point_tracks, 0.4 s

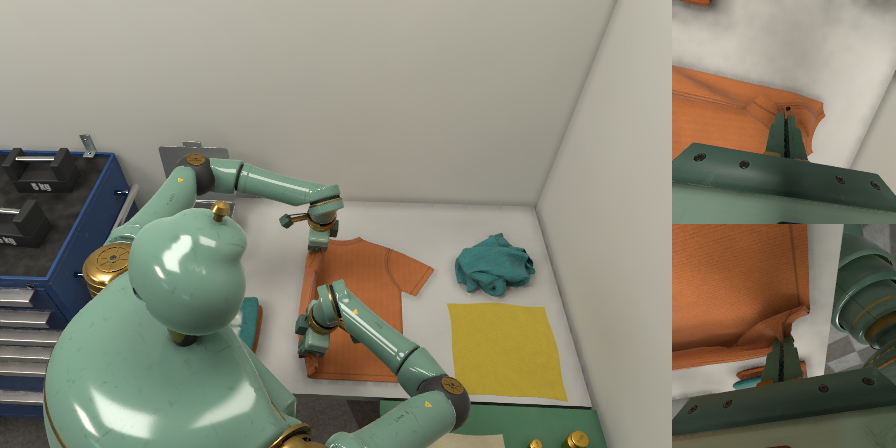R -76 287 1194, -36 62 69, -4 73 -68, 3. L -53 58 1337, -13 53 84, 5 -84 54, 3. Base. Camera 1131, -1 -68 -74
0: (319.9, 321.6, 1.111)
1: (302.7, 342.7, 1.202)
2: (301.9, 351.6, 1.187)
10: (319.6, 220.3, 1.237)
11: (314.9, 241.4, 1.343)
12: (314.3, 249.1, 1.330)
base: (0.000, 0.000, 0.000)

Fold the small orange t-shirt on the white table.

0: (333.4, 324.8, 1.120)
1: (311.2, 344.9, 1.208)
2: (310.6, 352.9, 1.194)
10: (336.9, 229.5, 1.248)
11: (330.9, 247.8, 1.356)
12: (329.3, 254.6, 1.346)
